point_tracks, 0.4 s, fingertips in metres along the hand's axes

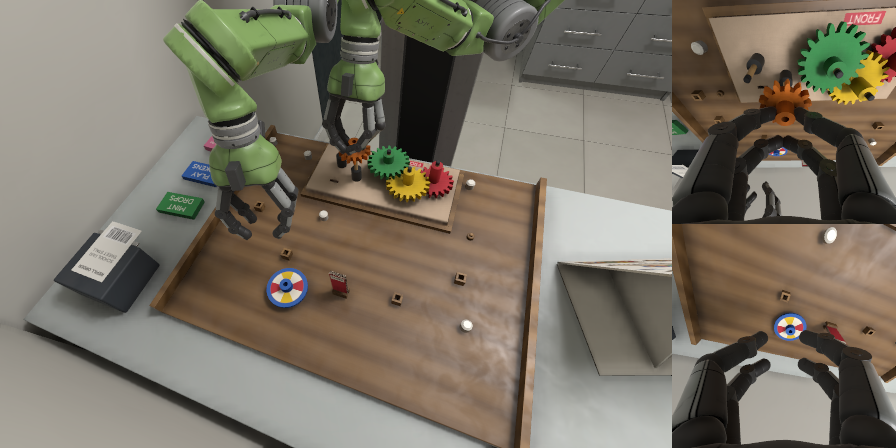R -115 -1 533, 8 74 67, 100 -3 -9, 34, tips 18 -25 146, 18 25 146, -18 24 146, -18 -25 147. L 28 -150 633, -6 78 63, 91 30 -29, 15, tips 19 17 146, 18 -15 146, -18 -7 144, -18 5 144. Base. Camera 596, -9 -54 -84
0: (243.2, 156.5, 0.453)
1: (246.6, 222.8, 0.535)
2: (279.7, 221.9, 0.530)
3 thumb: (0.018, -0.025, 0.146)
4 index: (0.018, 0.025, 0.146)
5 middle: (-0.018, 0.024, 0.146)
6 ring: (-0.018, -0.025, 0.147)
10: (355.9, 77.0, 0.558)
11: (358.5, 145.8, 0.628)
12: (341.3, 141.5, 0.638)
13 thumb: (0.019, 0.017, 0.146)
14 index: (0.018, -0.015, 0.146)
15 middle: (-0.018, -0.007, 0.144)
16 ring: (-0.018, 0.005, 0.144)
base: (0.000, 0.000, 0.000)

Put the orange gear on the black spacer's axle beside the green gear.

0: (229.6, 154.6, 0.462)
1: (231.4, 215.2, 0.551)
2: (260.7, 222.8, 0.537)
3 thumb: (0.018, -0.024, 0.146)
10: (356.1, 81.1, 0.565)
11: (354.9, 147.8, 0.637)
12: (345.1, 145.3, 0.643)
13 thumb: (0.019, 0.009, 0.144)
14 index: (0.018, -0.002, 0.141)
15 middle: (-0.018, -0.001, 0.142)
16 ring: (-0.018, 0.000, 0.142)
